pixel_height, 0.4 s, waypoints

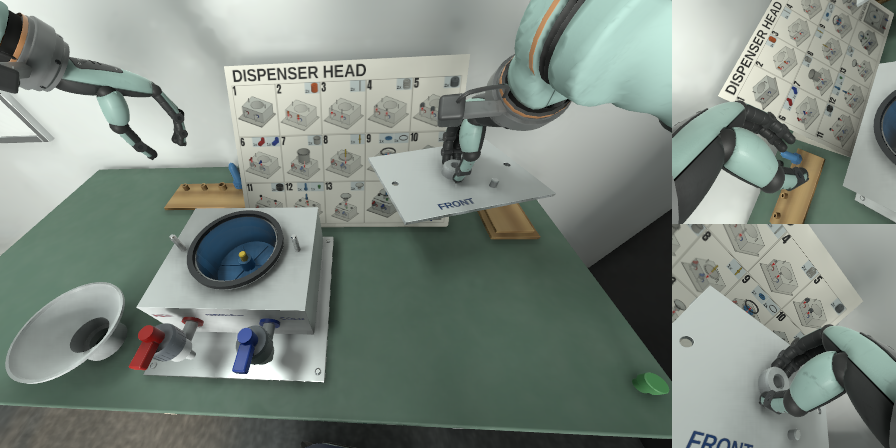R 156 206 284, 1 100 3, 8 -3 100, 24, tips 12 19 105, 20 56 106, 5 57 106. L -254 168 311, 0 100 0, -55 0 -83, 28, tips 12 -19 105, 20 -59 105, 6 -60 106. Base. Camera 389, -4 75 66, 100 5 0

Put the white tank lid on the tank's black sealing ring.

R415148188500532500485t501517496i499492498m500492497 L162143221500500500501t500500500 B500500500
